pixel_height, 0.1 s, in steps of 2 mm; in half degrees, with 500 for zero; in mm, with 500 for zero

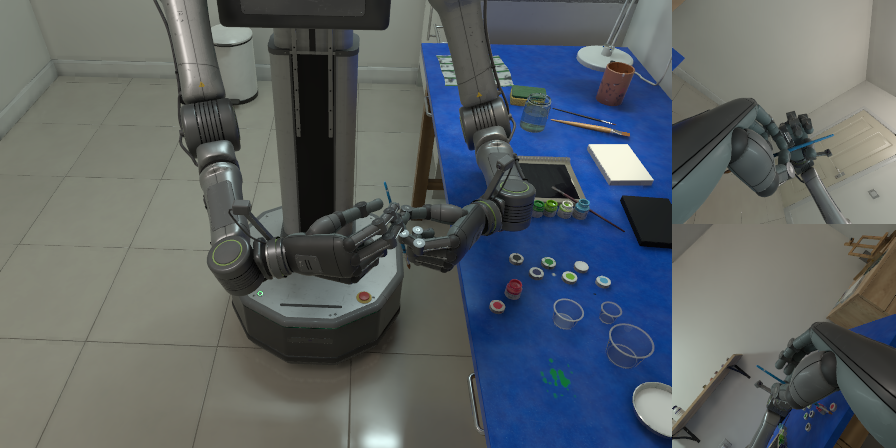R 74 548 635, 77 -15 62, 58 -22 -78, 22, tips 18 36 148, 28 76 149, 8 75 149, -12 48 79, -26 46 71. L 94 586 642, -99 -9 7, 7 0 100, 0, tips 21 -45 128, 22 -62 130, 8 -52 80, -12 -49 72, -25 -48 65. Camera 1536, 0 67 74, 100 0 0

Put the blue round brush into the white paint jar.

R387206495500500501499t500500500i500500500m500499500r500501499l500500500 L392225475t501497499i500502499m500500500r500500500l500500500
